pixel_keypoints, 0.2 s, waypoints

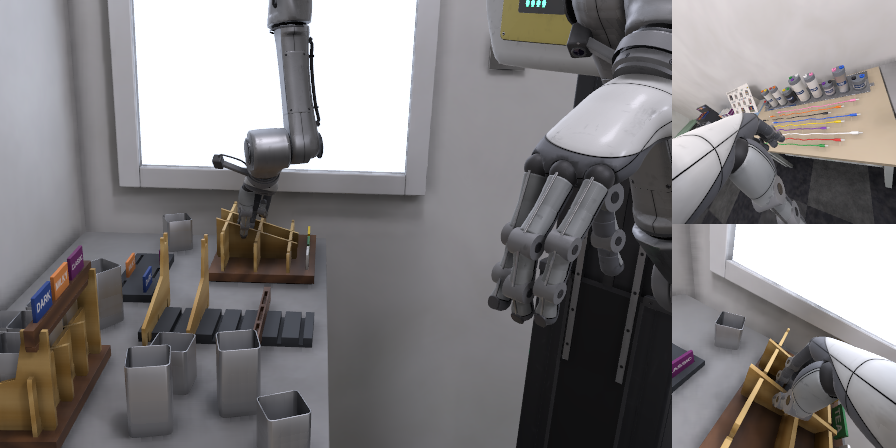R -192 12 1459, -22 93 31, -1 -32 95, 1, tips 17 41 134, 26 58 135, 7 58 135, -11 46 60. L 165 37 506, -3 95 31, 75 -18 63, 104, tips 9 10 133, 25 -112 135, 6 -113 135, -11 -113 131. Base. Camera 560, 4 -95 -31

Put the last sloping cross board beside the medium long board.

R419427500408509498409503502t500497500i500503500m500502500r500499501 L748330499766547499674605499 B500500501
